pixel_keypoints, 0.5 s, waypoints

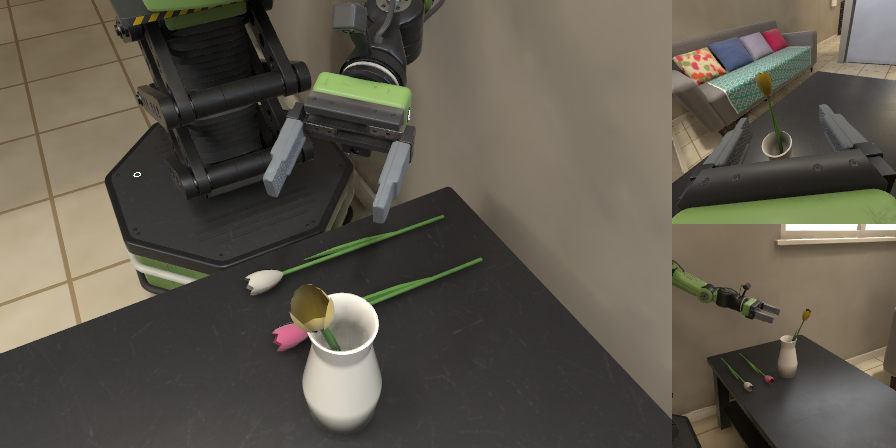R -8 -30 515, -32 83 -45, -94 -24 23, 94. Camera 1079, -1 -69 -73

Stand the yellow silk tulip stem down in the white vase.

done
